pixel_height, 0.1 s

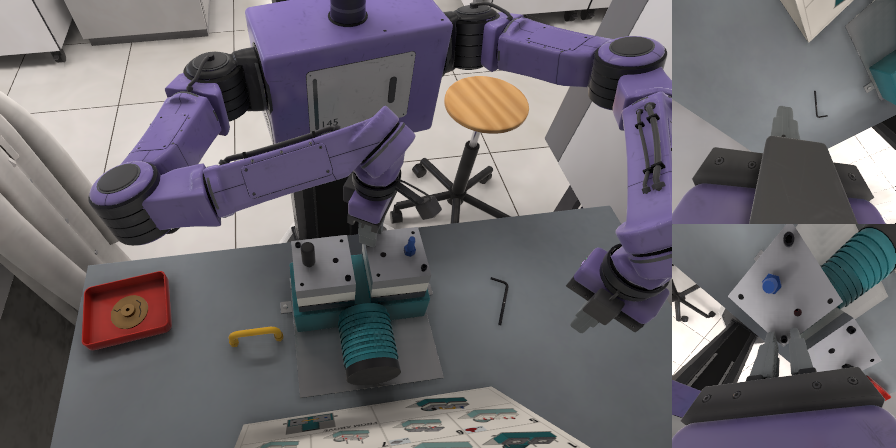R 54 639 440, 0 100 0, -41 0 -91, 19. L 353 626 275, 0 100 -1, -72 0 70, 0. Base. Camera 807, -1 81 58, 100 1 0

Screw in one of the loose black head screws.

R370232167500469500481 L582319181 B500500500
